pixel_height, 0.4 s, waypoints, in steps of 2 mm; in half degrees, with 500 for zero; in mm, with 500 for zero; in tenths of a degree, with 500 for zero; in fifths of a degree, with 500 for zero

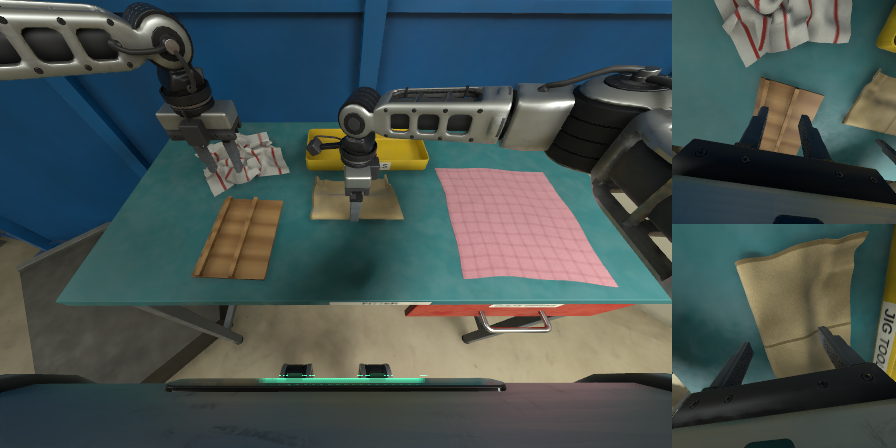R 41 402 352, 0 100 0, -1 0 100, 92. L -228 308 363, 0 100 -1, 100 0 1, 43. Base. Head 0 55. Camera 1299, 0 82 57, 100 0 0

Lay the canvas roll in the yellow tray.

R351204438500500500500 L224164495 B500500500
